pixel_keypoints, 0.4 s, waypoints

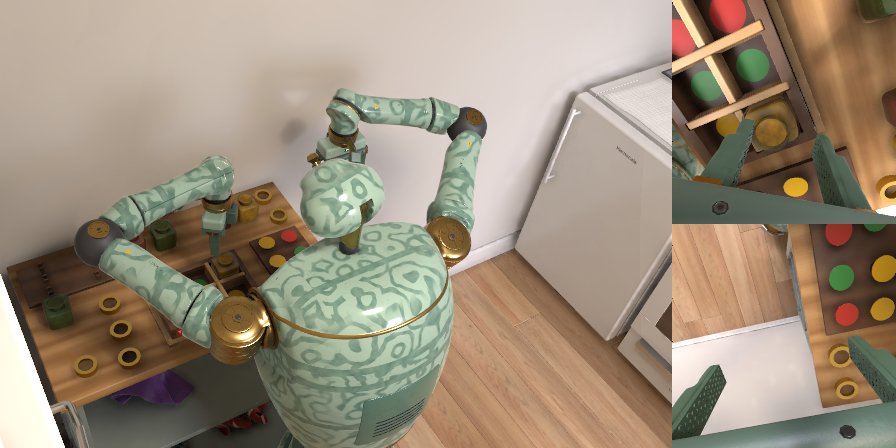R 3 -113 1763, -10 70 71, -85 32 -43, 110. L -276 39 1686, -10 70 71, 9 -71 70, 53. Base. Camera 2238, 10 -70 -71

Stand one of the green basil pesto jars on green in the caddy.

R505372500 L328427530336465530328500528
